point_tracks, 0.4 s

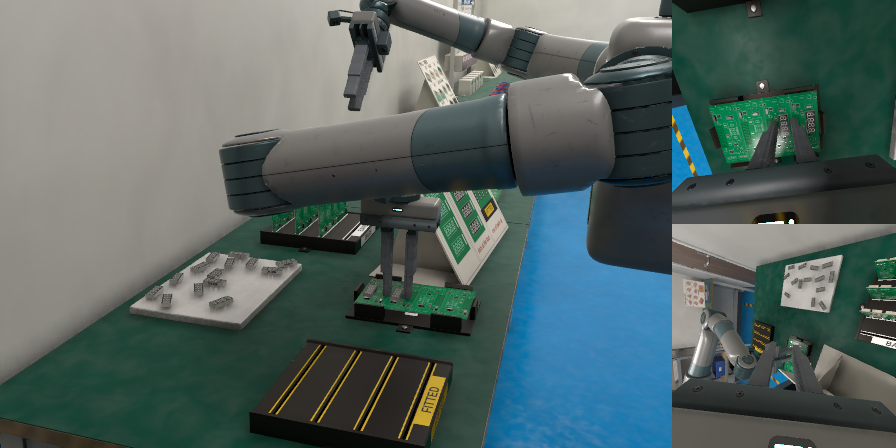R 33 -244 1351, -23 88 -43, 22 47 85, 30. L 107 114 1214, -1 95 31, -95 -10 29, 25. Base. Camera 516, 1 -95 -30
0: (364.8, 49.6, 1.402)
1: (349.5, 89.1, 1.329)
2: (354.5, 105.2, 1.372)
10: (399.2, 222.7, 1.177)
11: (384.1, 286.6, 1.221)
12: (409.4, 290.0, 1.208)
base: (0.000, 0.000, 0.000)

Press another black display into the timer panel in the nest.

10: (398.2, 217.2, 1.174)
11: (382.2, 281.6, 1.217)
12: (410.3, 284.9, 1.204)
